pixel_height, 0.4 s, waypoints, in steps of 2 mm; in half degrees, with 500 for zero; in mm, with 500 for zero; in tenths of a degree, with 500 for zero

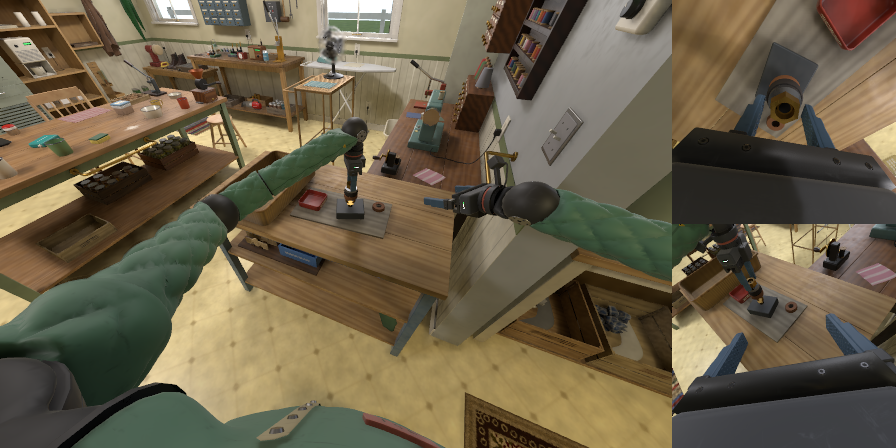R 308 399 508, -39 50 77, 89 0 45, 110. L 60 523 741, 0 100 0, -16 0 99, 52. Base. Camera 1487, 0 71 70, 100 0 0

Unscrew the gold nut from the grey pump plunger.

R443194544 L350183482500605499500 B500500500
